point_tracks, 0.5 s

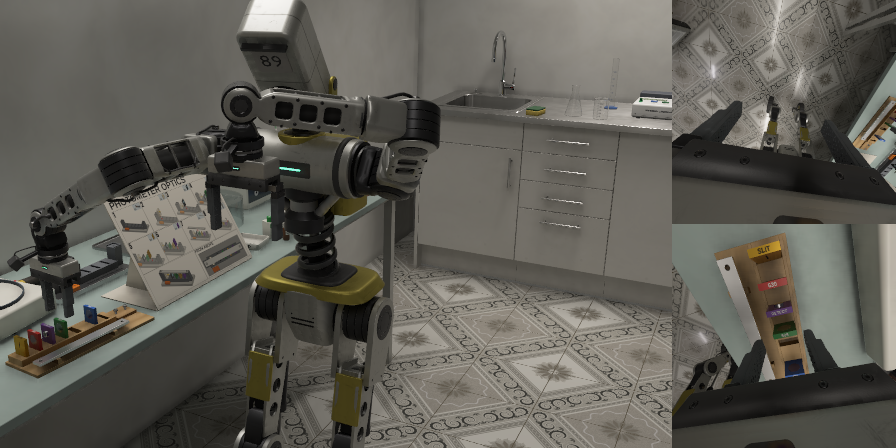R -624 190 1776, 0 95 32, -84 -17 51, 54. L -150 5 1310, 0 95 32, -89 -15 44, 110. Base. Camera 1639, 0 -95 -32
0: (52.3, 257.5, 1.737)
1: (69.3, 311.0, 1.757)
2: (47.4, 303.6, 1.794)
10: (242.2, 155.9, 1.272)
11: (213.0, 220.6, 1.339)
12: (278.5, 232.1, 1.282)
base: (0.000, 0.000, 0.000)

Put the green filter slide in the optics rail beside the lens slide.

0: (53.3, 273.7, 1.749)
1: (70.1, 326.7, 1.768)
2: (48.6, 318.9, 1.807)
